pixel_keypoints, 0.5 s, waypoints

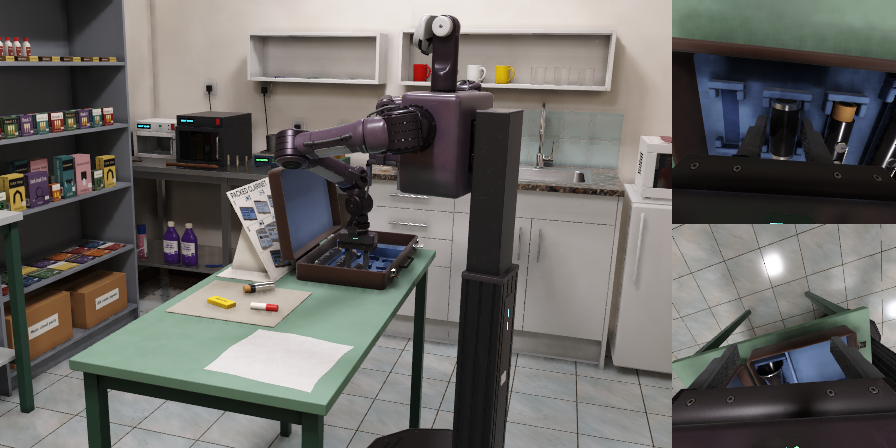R 175 -144 2509, -2 97 23, 87 13 -48, 110. L 63 143 2097, -2 97 23, -95 -9 29, 40. Base. Camera 650, 2 -97 -23

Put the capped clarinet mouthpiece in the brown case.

R548391500 L521501497510558498529560498 B500500500
